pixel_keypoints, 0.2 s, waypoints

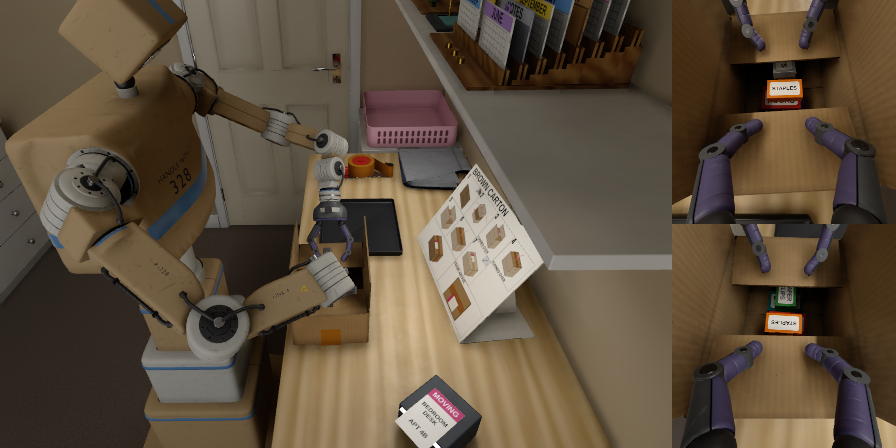R -13 167 1044, 1 23 97, 100 -2 0, 50, tips 0 -34 146, 0 33 146. L -13 87 1151, 2 100 -6, -100 2 1, 50, tips 0 33 146, 0 -33 147. Base. Camera 872, -2 -80 -60

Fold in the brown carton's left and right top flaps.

R493593475466594480520593479t500466497i500535499 L493476499485542496503541497t500487500i500513500 B500500500
